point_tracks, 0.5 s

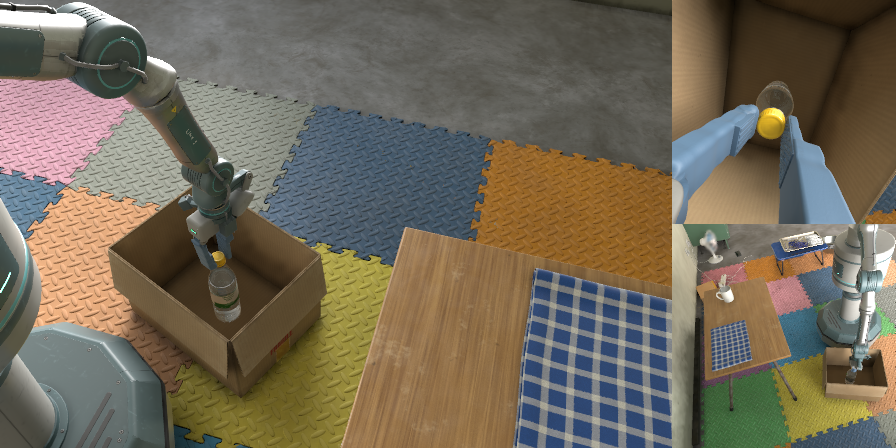R -249 63 1393, -2 66 75, 65 -56 51, 30. Camera 1321, 2 -66 -75
0: (215.3, 215.4, 1.303)
1: (213.6, 258.5, 1.381)
2: (230.5, 245.2, 1.406)

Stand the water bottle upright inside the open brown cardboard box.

0: (214.9, 215.8, 1.303)
1: (209.1, 262.3, 1.375)
2: (234.4, 242.2, 1.413)
